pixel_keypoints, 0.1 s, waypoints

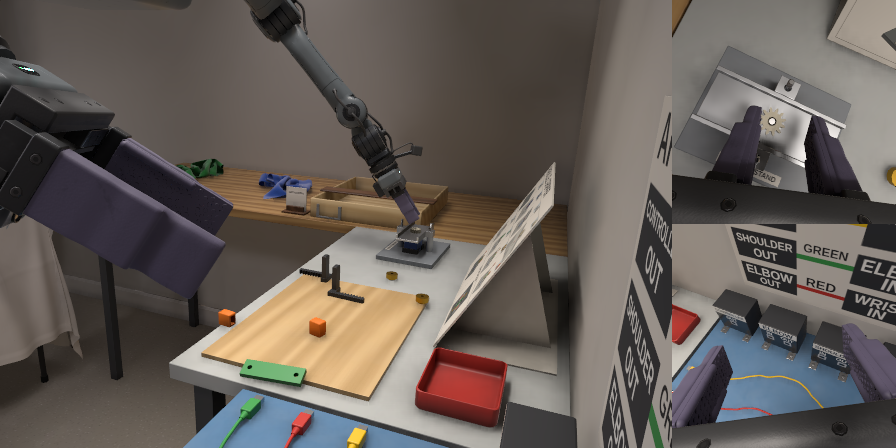R -73 4 279, 82 53 24, 15 20 -97, 94. L 188 -22 1299, 52 85 12, -18 24 -95, 39. Base. Camera 1263, 3 -96 -28

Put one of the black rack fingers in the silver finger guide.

R143314500369483500346554499 L517426459544492452549484453 B500500500
